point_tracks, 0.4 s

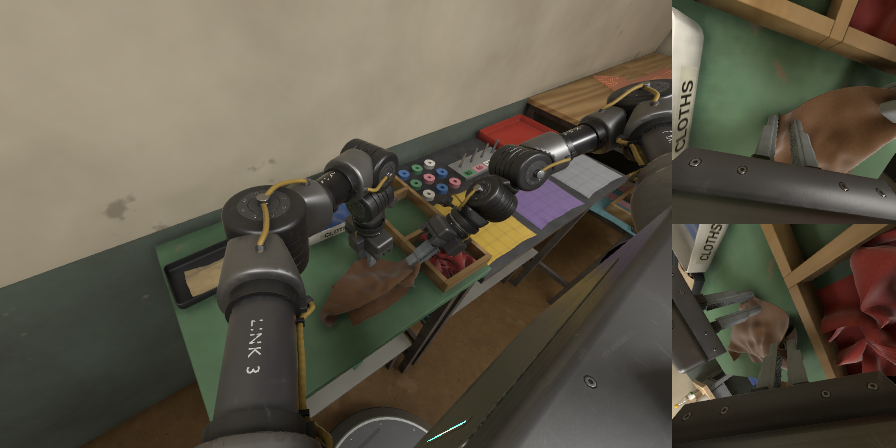R 181 84 698, -61 64 47, 74 24 63, 9. L 78 84 744, 6 64 77, 60 59 -54, 18. Base. Camera 615, 5 -67 -74
0: (454.6, 226.5, 0.642)
1: (409.5, 258.2, 0.689)
2: (416.7, 260.3, 0.707)
10: (367.4, 226.1, 0.652)
11: (371.6, 262.0, 0.733)
12: (361.5, 252.1, 0.754)
base: (0.000, 0.000, 0.000)

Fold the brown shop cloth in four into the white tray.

0: (454.4, 226.4, 0.642)
1: (409.9, 258.2, 0.690)
2: (416.2, 260.0, 0.706)
10: (367.6, 228.1, 0.652)
11: (371.0, 262.8, 0.735)
12: (362.6, 254.5, 0.753)
